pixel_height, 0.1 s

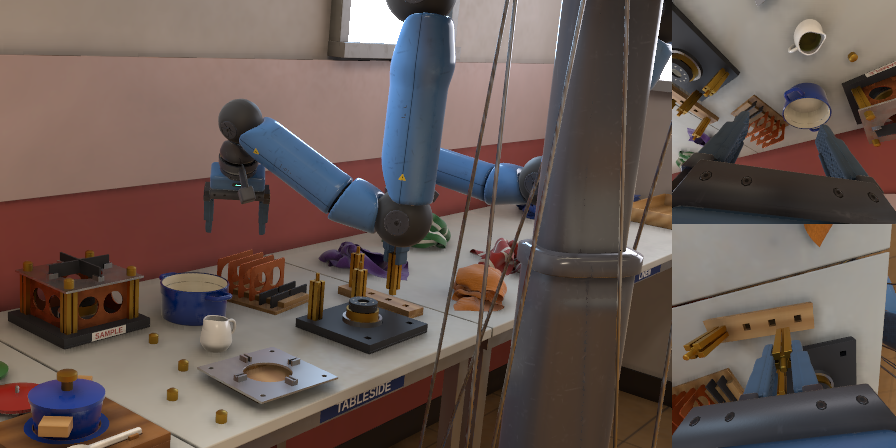R 163 491 1835, 0 100 0, 73 0 -69, 22. L -158 385 1595, -4 91 42, -99 0 -10, 86. Base. Camera 613, 2 23 97, 100 -7 0

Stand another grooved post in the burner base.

R400259127500498500478 L235223228500500500500 B500500500
